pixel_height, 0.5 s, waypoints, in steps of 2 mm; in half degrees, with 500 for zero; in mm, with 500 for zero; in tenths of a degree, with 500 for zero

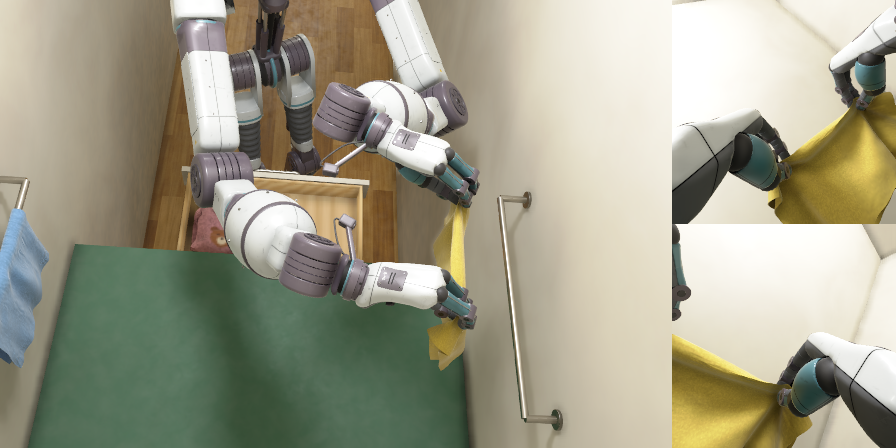R 301 934 333, 76 62 -20, 57 -79 -24, 0, tips 20 51 152, 29 67 155, 6 69 153. L 319 933 548, 73 63 -28, -52 77 37, 0, tips 23 -54 151, 30 -76 153, 6 -68 154. Base. Camera 2385, 10 88 46, 99 -11 0

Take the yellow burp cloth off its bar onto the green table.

R457312725500500500501t505522491i500483493m500496498 L457195726t500495498i500503499m500503498 B501503460
